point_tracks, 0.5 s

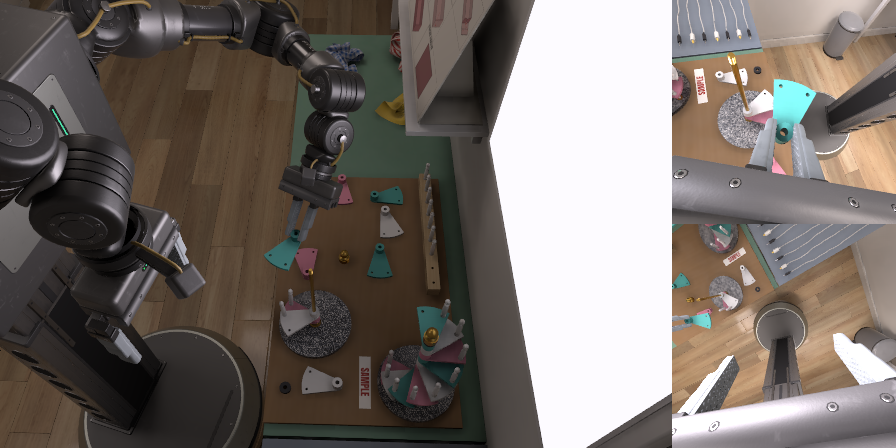R -206 92 624, 1 57 82, -29 79 -54, 110. L -78 16 1090, -31 91 28, -88 -39 27, 18. Base. Camera 1140, -1 -57 -82
0: (119.4, 248.2, 0.525)
1: (179.7, 257.4, 0.659)
2: (125.5, 357.0, 0.589)
10: (313.8, 174.7, 1.056)
11: (287.3, 227.3, 1.095)
12: (303.9, 234.9, 1.084)
base: (0.000, 0.000, 0.000)

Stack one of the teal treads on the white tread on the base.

0: (119.2, 248.8, 0.525)
1: (179.6, 257.7, 0.659)
2: (125.4, 357.4, 0.589)
10: (329.8, 191.0, 0.961)
11: (302.3, 248.7, 0.999)
12: (311.7, 253.7, 0.993)
